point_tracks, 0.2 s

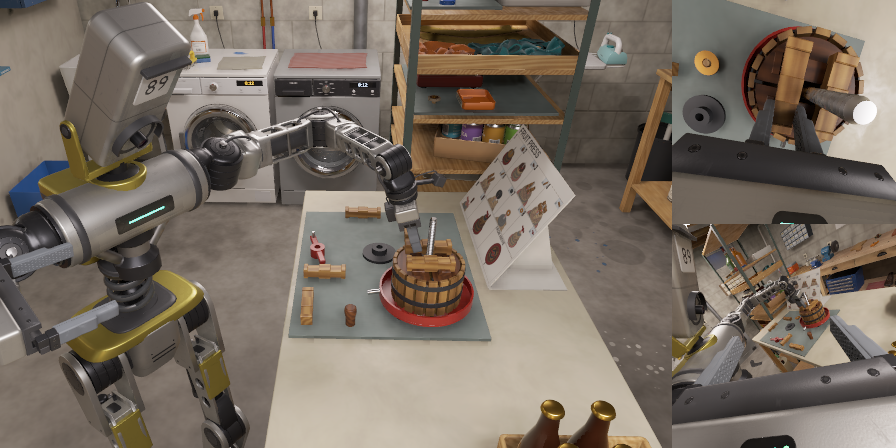R -320 72 688, 69 -32 64, 68 58 -45, 110. L 181 42 1225, 29 82 50, -3 53 -85, 25. Base. Camera 836, 0 -85 -53
0: (-22.3, 320.9, 0.611)
1: (60.1, 249.0, 0.717)
2: (108.7, 312.8, 0.659)
10: (402.6, 197.0, 1.165)
11: (415.8, 247.1, 1.206)
12: (413.9, 236.1, 1.244)
base: (0.000, 0.000, 0.000)

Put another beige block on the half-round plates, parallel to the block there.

10: (402.0, 199.1, 1.167)
11: (414.7, 246.0, 1.219)
12: (413.9, 241.0, 1.236)
